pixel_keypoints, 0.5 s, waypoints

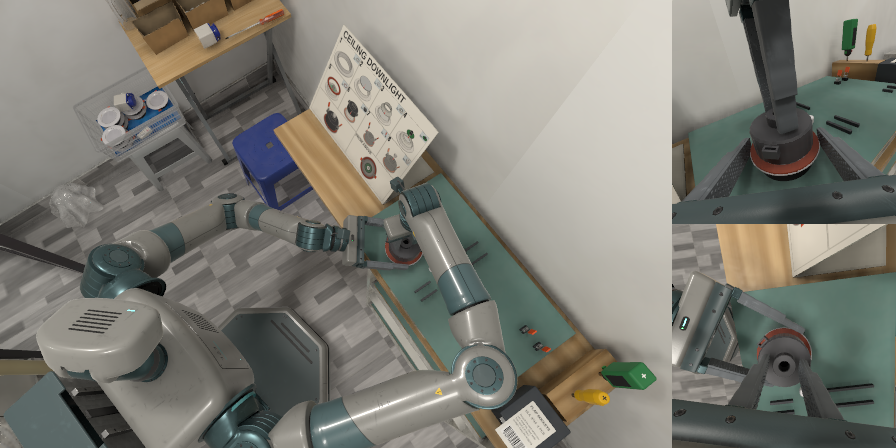R 185 45 1073, 6 33 94, 95 -30 5, 46. L 183 62 1121, 96 12 24, -3 94 -33, 104. Base. Camera 1141, -6 -33 -94

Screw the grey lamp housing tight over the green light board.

R574502500568542491570506508 L524525500565563501564502498 B500500500
